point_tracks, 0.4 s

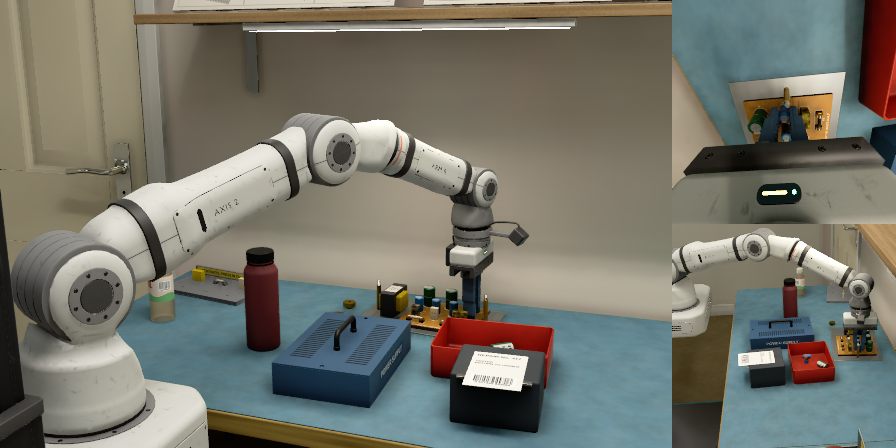R 246 151 1499, 3 97 24, -46 23 -86, 15. Base. Camera 546, -2 -97 -24
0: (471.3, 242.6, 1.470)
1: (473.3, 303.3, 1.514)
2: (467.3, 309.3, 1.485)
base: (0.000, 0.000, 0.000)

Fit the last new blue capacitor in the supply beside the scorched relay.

0: (471.2, 241.7, 1.470)
1: (474.6, 301.2, 1.521)
2: (466.0, 309.7, 1.478)
